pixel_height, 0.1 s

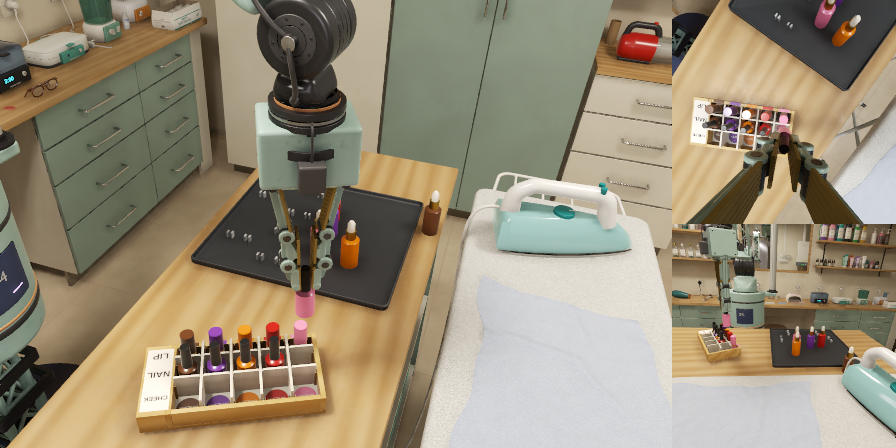R -21 512 600, 0 100 2, 99 0 16, 14. Camera 729, 2 58 81, 100 -4 0

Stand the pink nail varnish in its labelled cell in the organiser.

R303280208498500500495
